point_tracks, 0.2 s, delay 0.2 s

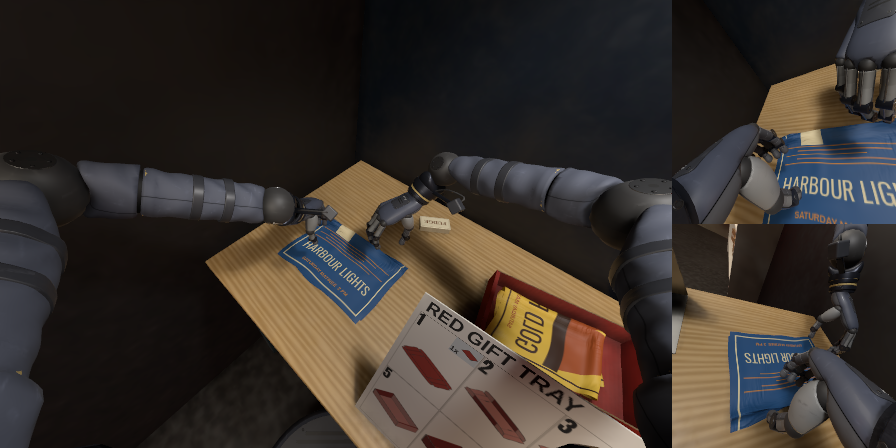R 139 47 691, 0 76 65, -99 10 -12, 50, tips 15 14 124, 21 80 125, 4 79 125, -13 80 121, -28 82 109. L -47 17 717, 14 66 74, -26 75 -61, 51, tips 15 -14 124, 21 -80 125, 4 -80 125, -12 -80 121, -28 -81 109. Base. Head 0 49. Camera 1440, 0 -66 -75
0: (395.7, 203.8, 0.613)
1: (401.7, 239.8, 0.695)
2: (375.6, 242.6, 0.686)
3: (0.015, 0.014, 0.124)
4: (0.021, 0.080, 0.125)
5: (0.004, 0.079, 0.125)
6: (-0.013, 0.080, 0.121)
7: (-0.028, 0.082, 0.109)
10: (307.9, 196.9, 0.628)
11: (313.5, 239.8, 0.695)
12: (321.5, 219.7, 0.738)
13: (0.015, -0.014, 0.124)
14: (0.021, -0.080, 0.125)
15: (0.004, -0.080, 0.125)
16: (-0.012, -0.080, 0.121)
17: (-0.028, -0.081, 0.109)
base: (0.000, 0.000, 0.000)
head: (-0.001, 0.852)

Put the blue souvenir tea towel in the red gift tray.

0: (390.4, 202.1, 0.628)
1: (395.6, 239.9, 0.705)
2: (369.0, 237.0, 0.709)
10: (305.6, 211.9, 0.607)
11: (314.4, 254.1, 0.675)
12: (317.3, 232.0, 0.720)
13: (0.015, -0.013, 0.124)
head: (-0.001, 0.855)
